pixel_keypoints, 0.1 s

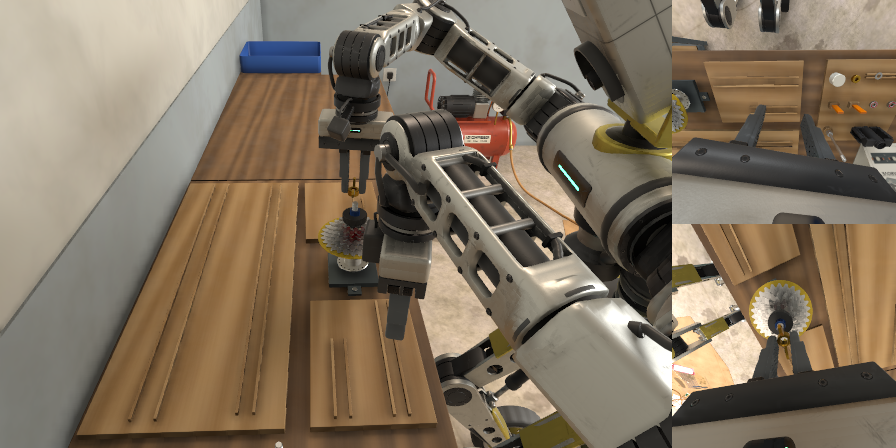R 30 -66 754, -1 82 57, -99 -7 8, 18. L 72 101 531, -2 83 56, -19 55 -81, 50. Base. Camera 554, 1 -82 -57

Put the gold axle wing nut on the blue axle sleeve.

R521340491525445492513444490 L572502500 B500500500
